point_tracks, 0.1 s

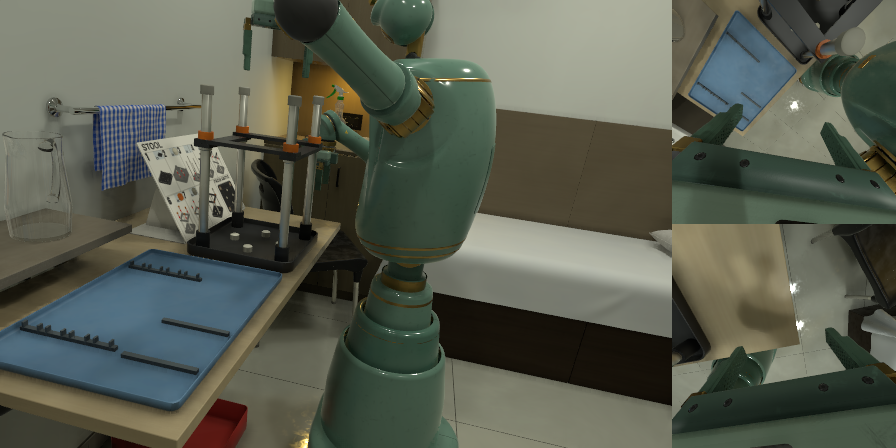R -50 -143 1576, -12 95 29, 19 -27 95, 110. L -120 -317 906, -12 95 30, 94 2 33, 110. Base. Camera 1231, 11 -95 -29
0: (324.5, 148.7, 1.541)
1: (316.7, 186.0, 1.515)
2: (324.7, 179.4, 1.638)
10: (281.2, 2.5, 0.870)
11: (306.9, 71.3, 0.927)
12: (243.9, 62.8, 0.884)
base: (0.000, 0.000, 0.000)

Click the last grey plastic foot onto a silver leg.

0: (324.4, 148.8, 1.542)
1: (316.6, 186.1, 1.515)
2: (324.6, 179.4, 1.638)
10: (278.8, 1.8, 0.863)
11: (304.6, 71.3, 0.919)
12: (241.0, 62.3, 0.875)
